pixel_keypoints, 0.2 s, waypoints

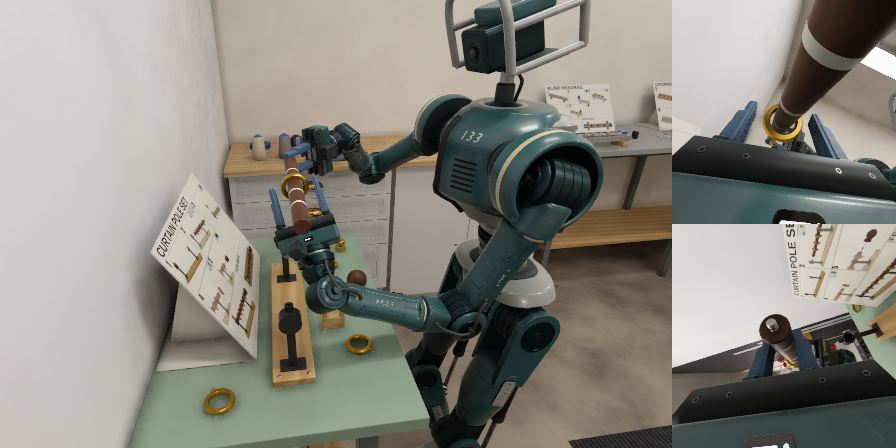R -102 -137 930, -61 41 -68, 12 89 44, 27. L -79 -66 789, -30 -93 23, 95 -30 0, 72. Base. Camera 605, -1 -90 -43

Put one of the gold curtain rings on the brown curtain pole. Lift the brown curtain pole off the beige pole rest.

R487384507453400513455412500 L477538494 B500500500
